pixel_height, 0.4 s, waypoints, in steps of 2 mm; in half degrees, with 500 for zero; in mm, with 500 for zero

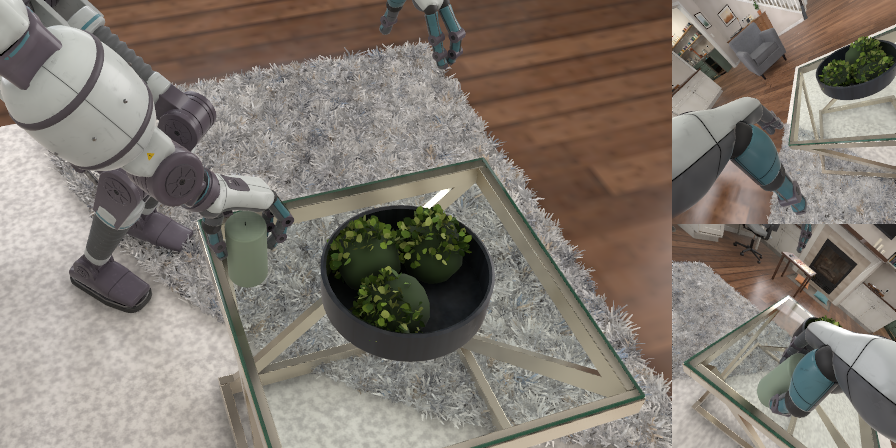R -121 1015 924, 1 100 0, 88 0 47, 56, tips 22 17 153, 30 92 154, 5 95 155. L 168 897 1317, 0 100 0, -72 0 69, 119, tips 22 14 152, 30 -130 154, 6 -130 154. Camera 1692, 2 72 69, 100 -2 0

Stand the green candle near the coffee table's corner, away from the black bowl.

R239211331501475501485t501526496i499486497m501489497
